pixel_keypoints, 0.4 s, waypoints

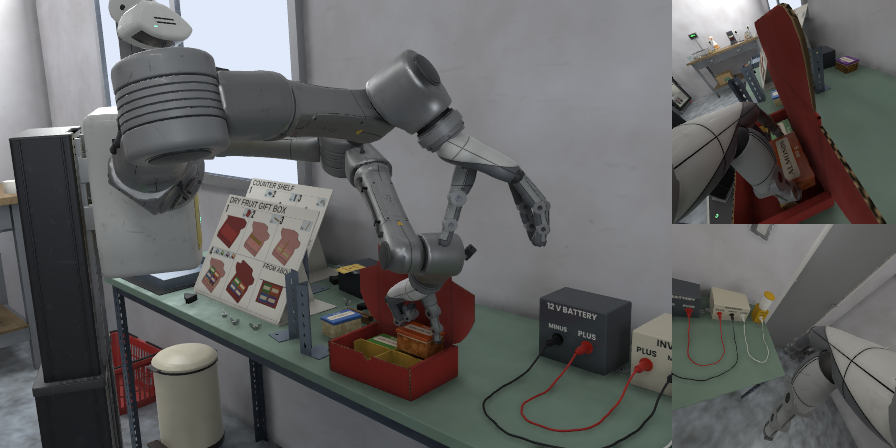R 210 15 963, 5 98 22, 99 -3 -10, 104, tips 9 -10 133, 25 112 135, 7 113 135, -11 113 131. L 166 209 1406, 24 88 42, 69 15 -71, 53, tips 11 -4 134, 17 -97 136, 7 -48 67, -11 -46 60. Base. Camera 613, -5 -98 -22

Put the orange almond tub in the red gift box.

R652384500t500500500i500500500m500500500r500500500 L570601505594681509572670501t498486500i500514500m500500500r500500500
